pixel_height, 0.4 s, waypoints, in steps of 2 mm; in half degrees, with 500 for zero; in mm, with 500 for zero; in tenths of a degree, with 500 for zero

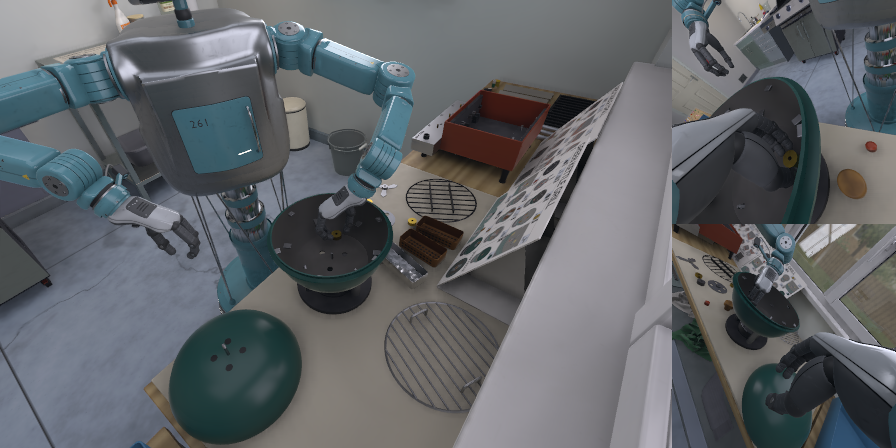R -339 489 461, 10 99 -2, 98 -10 -20, 33, tips 15 23 124, 23 71 125, 7 71 125. L -26 584 597, 2 100 7, 95 -5 32, 29, tips 15 -25 124, 24 -70 126, 6 -69 125. Base. Camera 1492, -4 68 73, 100 5 0

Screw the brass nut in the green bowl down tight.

R180249501500500500499t500500500i500500500m500500500 L335229455498413495501t500500500i500500500m500499500 B500500500
